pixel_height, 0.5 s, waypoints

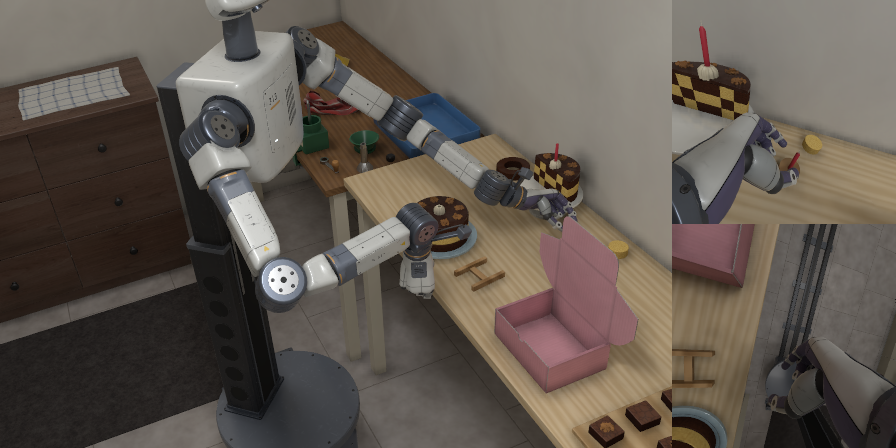R 106 1169 1372, 3 69 72, -3 72 -69, 27, tips 15 17 125, 15 76 126, 6 44 74, -10 40 66, -22 39 59. L 492 1191 1580, 59 62 -51, -67 2 -74, 22, tips 15 -21 124, 15 -73 126, 7 -43 74, -10 -41 66, -21 -39 59. Base. Camera 1271, -5 59 81, 100 9 0

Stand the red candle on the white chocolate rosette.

R423278102500500500501t500500500i500500500m500500499r500500500l500500501 L564224073500490499499t500500500i500499500m500500500r500500500l500500500
